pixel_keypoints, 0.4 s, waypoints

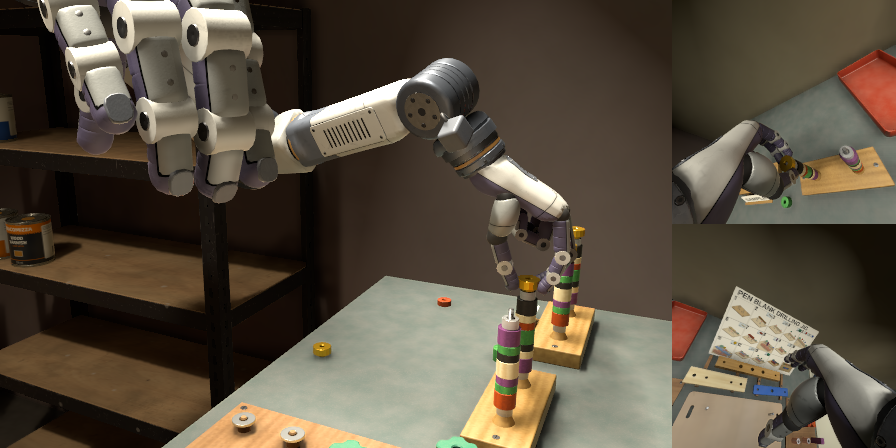R -73 -34 258, 0 97 25, 69 18 -70, 96, tips 15 -12 123, 21 106 124, 4 106 125, -13 107 122, -28 104 102. L 212 61 703, 1 97 26, -99 -4 16, 16, tips 19 -32 124, 24 -64 125, 6 -62 124, -10 -41 57, -22 -41 51. Camera 387, 0 -97 -25

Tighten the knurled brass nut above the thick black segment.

R295061497 L696421499679579498699581499t494475490i498514495m500510496r500498499l500500500
